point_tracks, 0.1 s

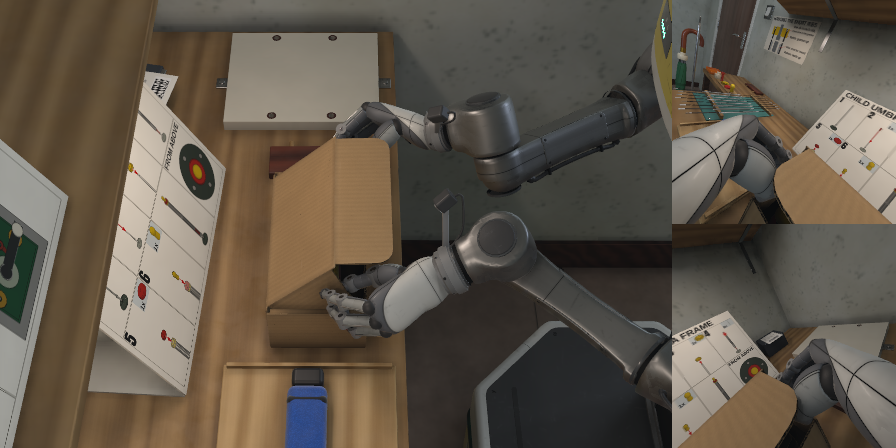R 3 -94 1567, -76 63 17, -45 -69 57, 1, tips 17 41 134, 25 60 135, 6 57 135, -11 55 130. L 0 95 1413, -75 3 66, 47 -68 56, 1, tips 17 -39 134, 26 -58 136, 7 -55 135, -12 -54 130. Base. Camera 1993, -1 -63 -77
0: (399.2, 107.1, 1.547)
1: (340.1, 164.4, 1.561)
2: (333.6, 154.9, 1.573)
3: (0.017, 0.041, 0.134)
4: (0.025, 0.060, 0.135)
5: (0.006, 0.057, 0.135)
6: (-0.011, 0.055, 0.130)
10: (406.8, 296.0, 1.334)
11: (339.0, 288.6, 1.419)
12: (331.4, 300.1, 1.407)
13: (0.017, -0.039, 0.134)
14: (0.026, -0.058, 0.136)
15: (0.007, -0.055, 0.135)
16: (-0.012, -0.054, 0.130)
base: (0.000, 0.000, 0.000)

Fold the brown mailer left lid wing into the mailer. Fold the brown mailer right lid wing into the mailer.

0: (397.7, 108.5, 1.547)
1: (339.0, 166.1, 1.562)
2: (332.9, 157.3, 1.573)
3: (0.017, 0.052, 0.131)
4: (0.023, 0.049, 0.131)
5: (0.006, 0.055, 0.134)
6: (-0.011, 0.054, 0.130)
10: (404.9, 296.1, 1.336)
11: (337.7, 289.0, 1.421)
12: (330.5, 299.8, 1.410)
13: (0.017, -0.041, 0.134)
14: (0.025, -0.057, 0.136)
15: (0.006, -0.056, 0.135)
16: (-0.011, -0.053, 0.130)
